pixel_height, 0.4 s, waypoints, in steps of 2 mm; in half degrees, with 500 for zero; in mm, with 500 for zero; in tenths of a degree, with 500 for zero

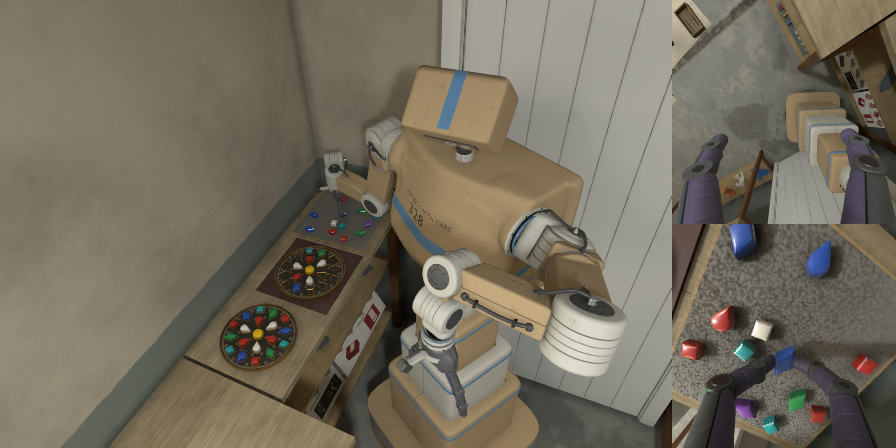R -122 1197 1424, 0 100 0, -4 0 100, 17, tips 0 -17 146, 0 17 146. L 95 891 509, 0 100 0, -53 0 85, 126, tips 0 75 146, 0 -74 147. Base. Camera 2001, -8 66 75, 99 12 0

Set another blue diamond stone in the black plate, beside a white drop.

R328234411500465500485t500512495i500483493 L436381555500500500500 B500500500
